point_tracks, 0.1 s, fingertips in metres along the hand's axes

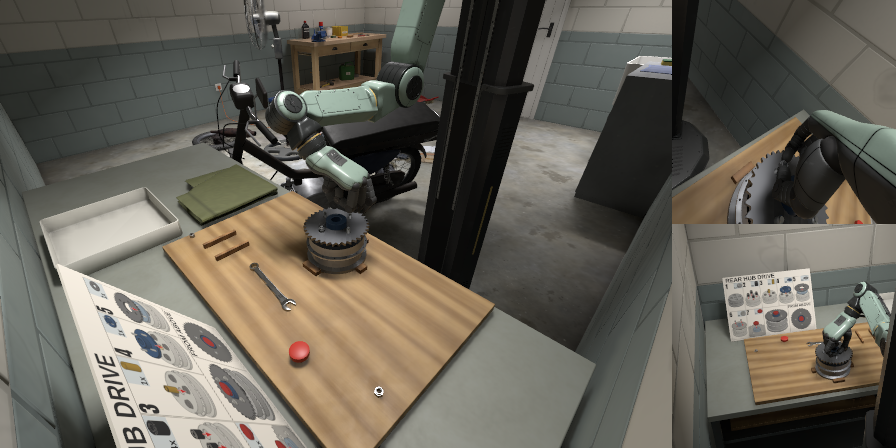R 34 -26 761, 9 84 54, 89 18 -43, 0, tips 22 42 128, 25 69 130, 8 54 76, -14 51 67. Base. Camera 534, -2 -83 -56
0: (346.1, 163.9, 0.697)
1: (345.8, 211.3, 0.765)
2: (353.7, 212.8, 0.757)
3 thumb: (0.022, 0.042, 0.128)
4 index: (0.025, 0.069, 0.130)
5 middle: (0.008, 0.054, 0.076)
6 ring: (-0.014, 0.051, 0.067)
base: (0.000, 0.000, 0.000)

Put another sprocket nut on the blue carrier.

0: (346.1, 164.4, 0.696)
1: (345.5, 211.6, 0.766)
2: (353.3, 213.0, 0.758)
3 thumb: (0.023, 0.052, 0.123)
4 index: (0.026, 0.059, 0.126)
5 middle: (0.008, 0.055, 0.076)
